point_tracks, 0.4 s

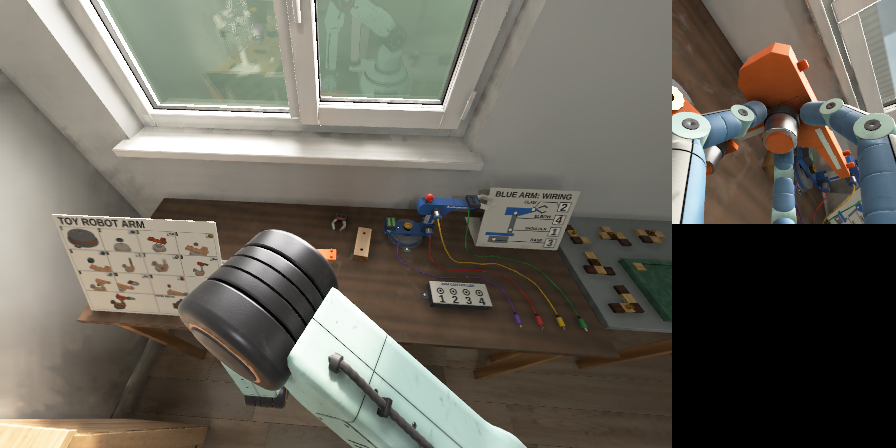R -113 121 631, 6 -74 68, 85 -31 -41, 33, tips 0 -24 146, 20 12 146, -22 12 146. Base. Camera 724, 0 -63 -78
0: (282.2, 314.9, 0.550)
1: (283.9, 271.7, 0.642)
2: (299.6, 266.9, 0.620)
3: (0.000, -0.024, 0.146)
4: (0.020, 0.012, 0.146)
5: (-0.022, 0.012, 0.146)
base: (0.000, 0.000, 0.000)

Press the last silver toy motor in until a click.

0: (280.3, 322.9, 0.537)
1: (281.1, 277.9, 0.631)
2: (299.6, 272.6, 0.606)
3: (0.000, -0.030, 0.146)
4: (0.026, 0.015, 0.146)
5: (-0.026, 0.015, 0.146)
